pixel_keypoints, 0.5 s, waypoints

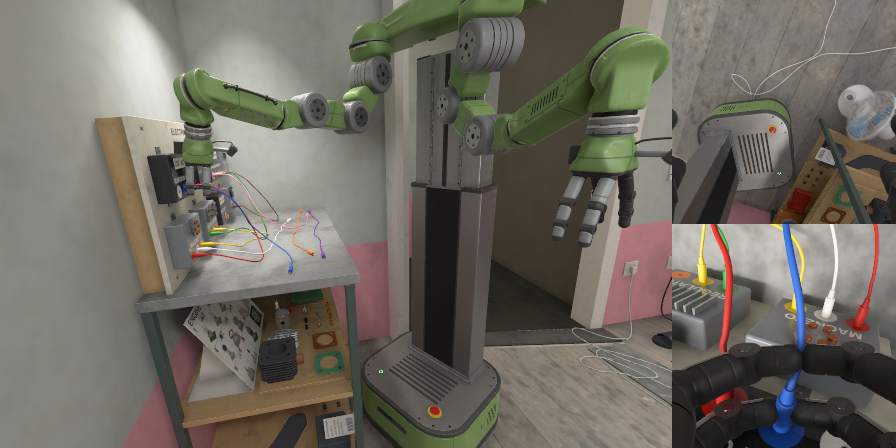R -362 -85 798, -22 83 51, 32 55 -77, 0, tips 19 3 127, 18 15 128, -18 10 130, -18 -11 131. L 437 5 513, 6 96 28, -86 20 -47, 126, tips 18 74 147, 18 -74 147, -18 -74 147, -18 74 147. Base. Camera 1199, -7 -96 -28

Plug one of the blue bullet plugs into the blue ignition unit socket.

R362386499364444514363457486t499474503i500507502m500512500r500489499 L765396498731517498770491498 B500500500
